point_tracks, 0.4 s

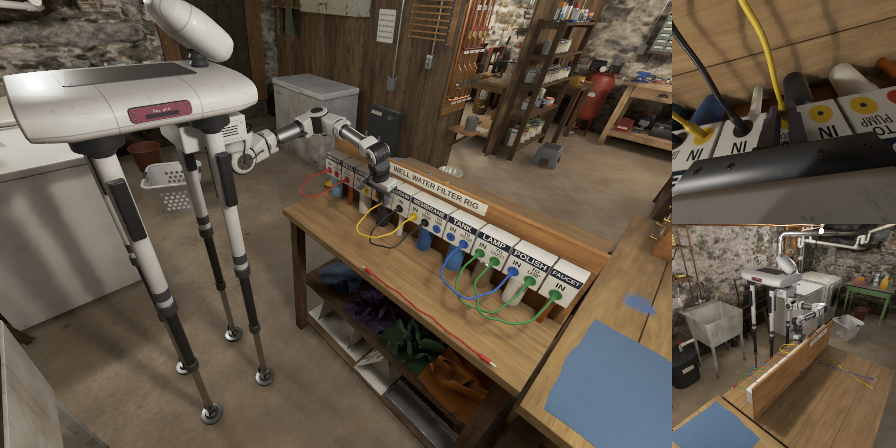R 179 -86 1190, 19 66 73, -66 -46 59, 11. Base. Camera 1625, 4 -81 -59
0: (379.3, 176.3, 1.102)
1: (385.0, 202.2, 1.180)
2: (378.8, 198.8, 1.199)
base: (0.000, 0.000, 0.000)

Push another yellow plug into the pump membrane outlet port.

0: (378.9, 176.1, 1.103)
1: (386.0, 202.9, 1.176)
2: (377.3, 198.1, 1.203)
base: (0.000, 0.000, -0.001)
